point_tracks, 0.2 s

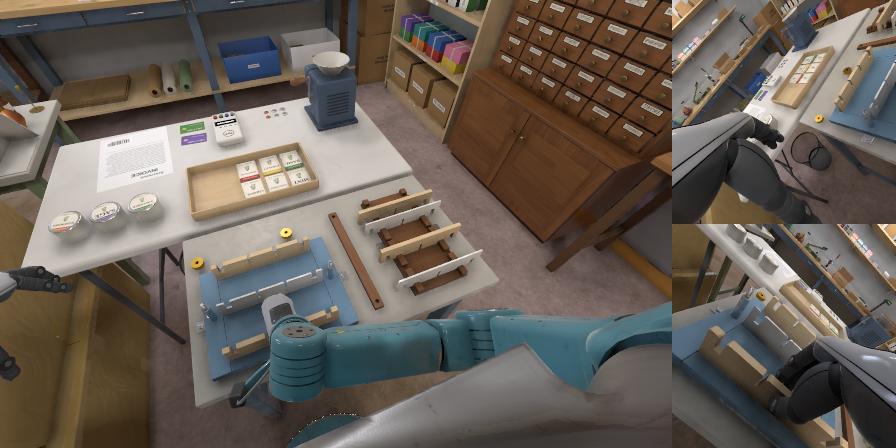R -102 205 557, -2 59 80, -37 -75 55, 7, tips 15 35 124, 24 57 125, 7 57 125. L -418 142 402, -1 62 79, 3 79 -62, 96, tips 15 12 123, 21 -106 124, 4 -106 125. Base. Camera 621, 0 -62 -79
0: (272.4, 306.8, 0.460)
1: (284.0, 335.9, 0.549)
2: (280.2, 322.5, 0.564)
3: (0.015, 0.035, 0.124)
4: (0.024, 0.057, 0.125)
5: (0.007, 0.057, 0.125)
10: (-54.9, 286.3, 0.308)
11: (8.2, 370.0, 0.367)
12: (59.5, 286.0, 0.438)
13: (0.015, 0.012, 0.123)
14: (0.021, -0.106, 0.124)
15: (0.004, -0.106, 0.125)
base: (0.000, 0.000, 0.000)

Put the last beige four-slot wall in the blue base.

0: (271.4, 304.5, 0.453)
1: (283.5, 335.0, 0.541)
2: (279.3, 320.2, 0.557)
3: (0.015, 0.034, 0.124)
4: (0.024, 0.060, 0.125)
5: (0.007, 0.058, 0.125)
10: (-55.0, 286.2, 0.308)
11: (8.1, 369.9, 0.367)
12: (59.5, 286.0, 0.438)
